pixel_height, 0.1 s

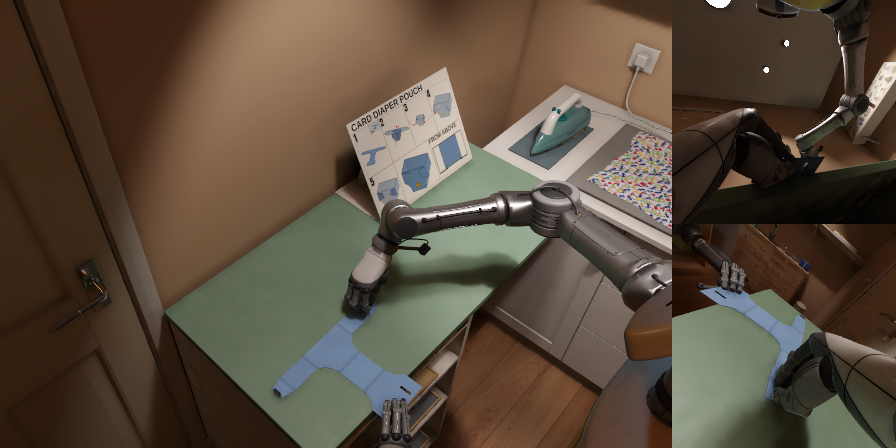R 81 1173 891, -4 100 -5, -66 -7 -75, 4, tips 17 42 132, 24 61 134, 6 65 134, -11 67 131. L 139 1189 627, 7 -4 100, -5 100 4, 0, tips 17 -43 134, 24 -56 136, 6 -56 135, -11 -54 131. Base. Camera 1190, 0 71 71, 100 0 0

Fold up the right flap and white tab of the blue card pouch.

R367303016494501506514t498489503i501506502m500502501r500501500 L398406001500500500501t497481492i498513495m500502499r500506497 B500500500
